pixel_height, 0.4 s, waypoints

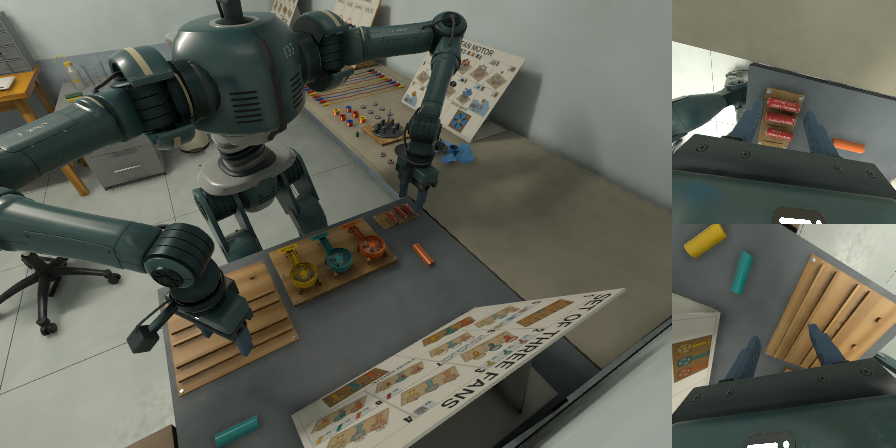R -187 493 247, 1 100 0, -91 1 42, 67. L 195 558 673, -1 100 0, 46 0 -89, 58. Base. Camera 592, -1 69 72, 100 2 0

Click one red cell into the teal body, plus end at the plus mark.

R193366093500479501500 L410199035 B500500500
